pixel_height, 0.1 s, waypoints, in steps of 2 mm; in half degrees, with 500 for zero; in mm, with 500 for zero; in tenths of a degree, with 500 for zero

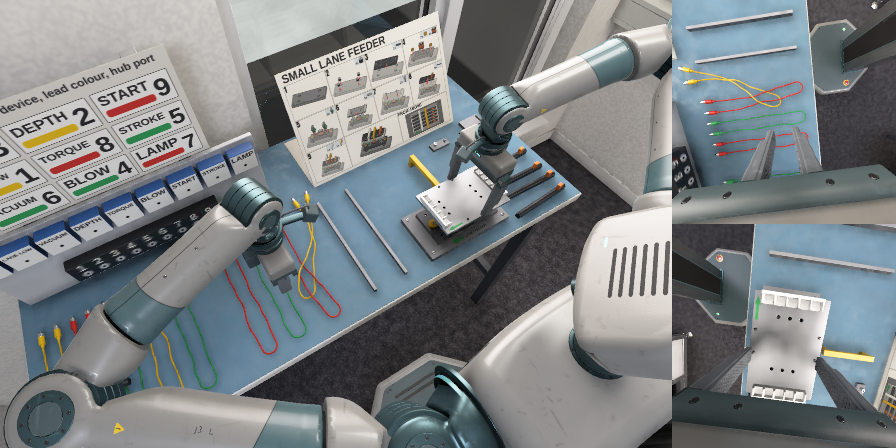R 293 796 574, -1 100 -1, -49 0 87, 117. L -143 735 326, 0 100 0, 50 0 -87, 32. Base. Camera 1775, -4 85 52, 100 4 0

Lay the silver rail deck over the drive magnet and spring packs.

R467194484499500501490 L280278519500500500501 B501501500
